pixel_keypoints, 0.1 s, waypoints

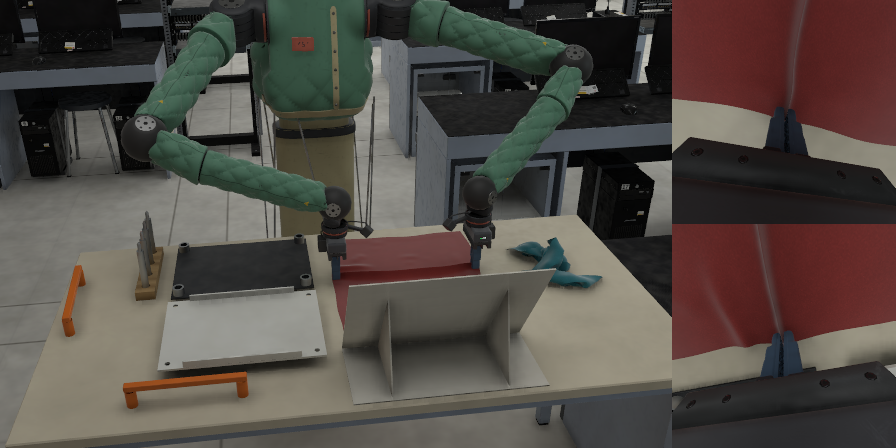R 0 132 1944, 2 89 46, 10 46 -88, 3. L 375 105 1975, 3 89 45, -10 -45 89, 3. Base. Camera 1029, -2 -89 -46

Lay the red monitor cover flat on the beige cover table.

R496471499497530497497534501 L639456499635515498636518501 B500500500
